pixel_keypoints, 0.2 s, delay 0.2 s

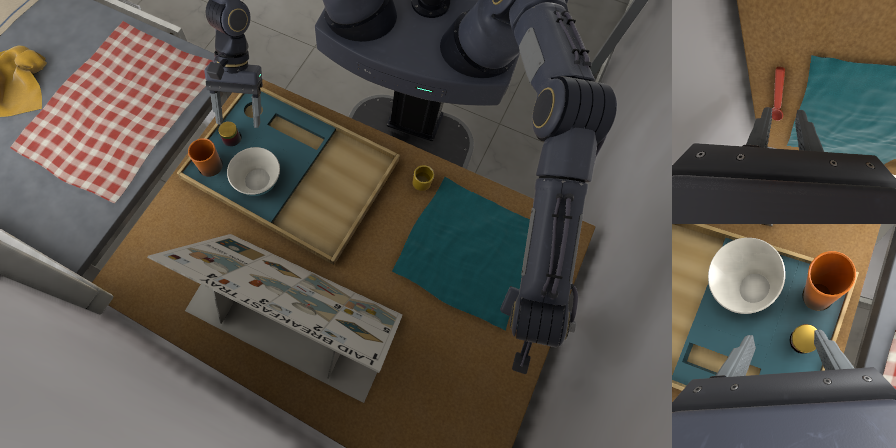R -220 -235 1086, -4 78 63, -99 -11 7, 75. L 383 160 932, 35 7 93, -86 -37 35, 30. Base. Camera 1792, -3 -37 -93

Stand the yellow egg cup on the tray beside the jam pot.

R421281468447359478405355476 L702634516687616513713633513 B500500500
